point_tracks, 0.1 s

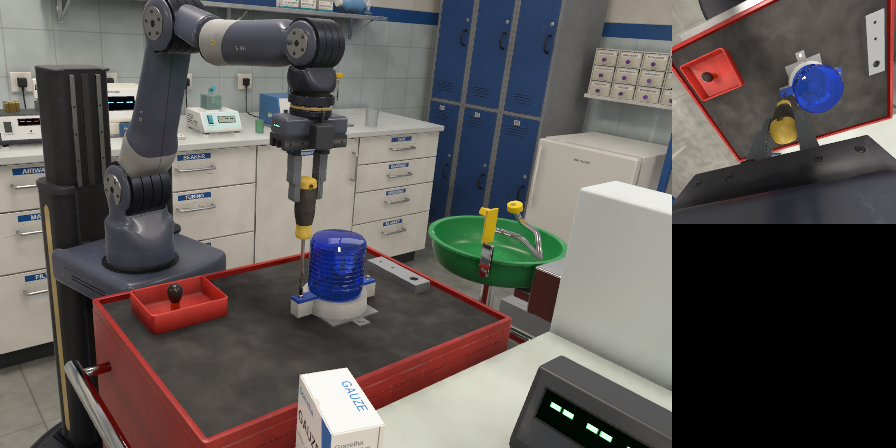R -48 -50 910, -8 94 33, 82 -13 55, 31. Camera 1358, 7 -94 -33
0: (309.3, 114.4, 0.870)
1: (290.7, 192.5, 0.896)
2: (318.2, 189.4, 0.924)

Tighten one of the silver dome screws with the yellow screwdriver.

0: (310.5, 116.2, 0.870)
1: (292.7, 192.1, 0.907)
2: (319.0, 193.1, 0.913)
